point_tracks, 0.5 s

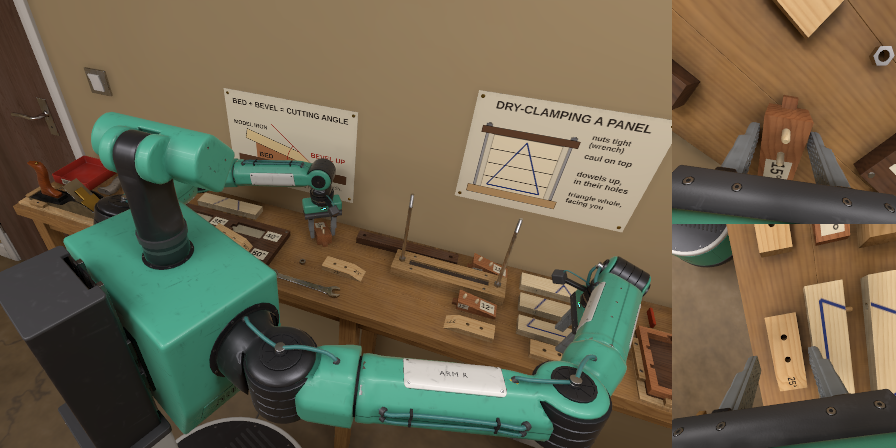R 514 257 994, -22 71 67, 35 -58 73, 54. L -41 25 1349, -1 79 62, -98 13 -17, 54. Base. Camera 885, 2 -78 -62
0: (593.5, 304.9, 0.914)
1: (561.5, 348.7, 0.967)
2: (560.6, 323.7, 1.021)
10: (321.1, 199.3, 1.275)
11: (309.8, 232.7, 1.343)
12: (333.3, 229.6, 1.355)
base: (0.000, 0.000, 0.000)

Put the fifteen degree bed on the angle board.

10: (321.1, 199.1, 1.275)
11: (313.1, 232.2, 1.344)
12: (330.1, 230.0, 1.353)
